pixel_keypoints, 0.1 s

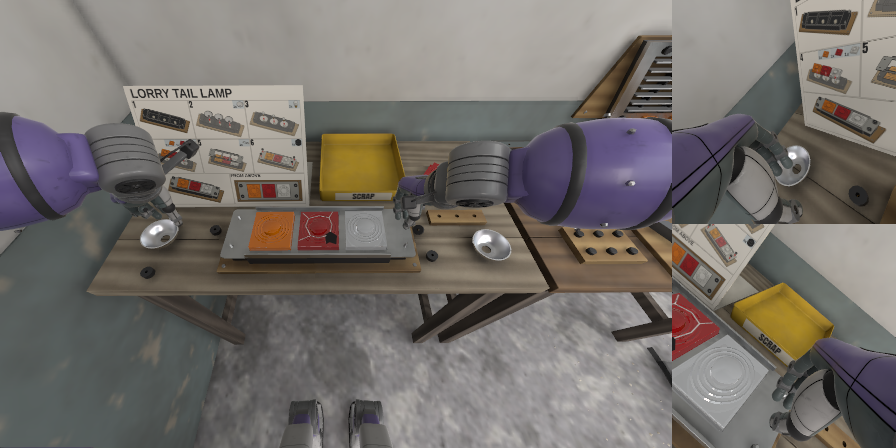R 148 -11 518, 1 65 76, -15 -75 64, 11, tips 15 33 124, 24 60 125, 6 59 125, -10 40 66. L -350 -17 498, 0 58 81, 89 38 -27, 36, tips 15 -21 124, 24 -72 125, 6 -72 125, -10 -40 66. Base. Head 0 54. Camera 512, 0 -58 -81

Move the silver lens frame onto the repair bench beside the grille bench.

R551410534543486524542474518t500504499i500498500m500498499r500500500 L291422500342495498322479501t500501500i500500500m500500500r500500499 B500500500 E500499
